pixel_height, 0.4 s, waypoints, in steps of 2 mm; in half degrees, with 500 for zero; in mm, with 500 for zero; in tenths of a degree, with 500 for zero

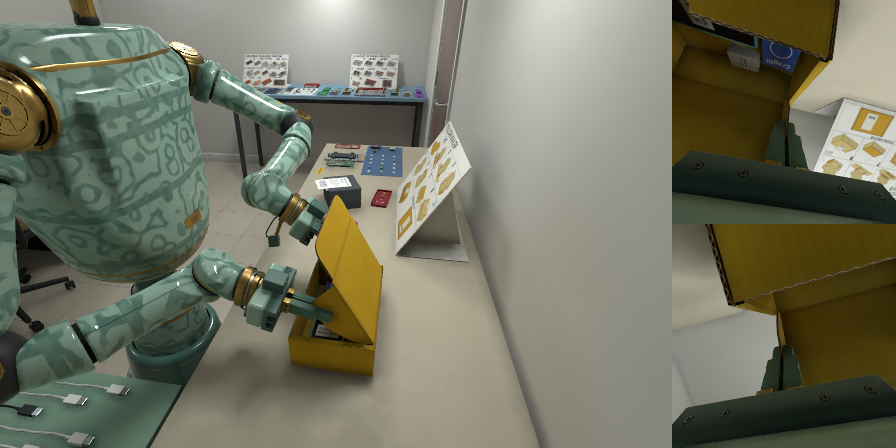R -20 434 437, 95 24 -20, 21 -2 98, 2. L 17 431 644, 82 56 -12, 13 2 99, 2. Base. Camera 1416, 0 51 86, 100 1 0

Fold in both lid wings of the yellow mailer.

R320319483494496483498 L340247485501504482498 B500500499
